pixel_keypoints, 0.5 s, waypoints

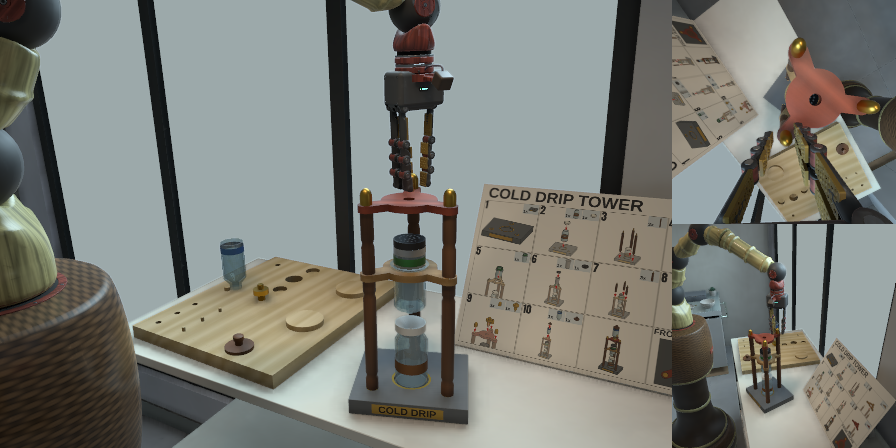R 136 -83 999, 4 96 29, -88 17 -44, 34. Base. Camera 1403, -4 -96 -29

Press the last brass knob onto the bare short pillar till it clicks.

R577316497590417499562423496 B500500500
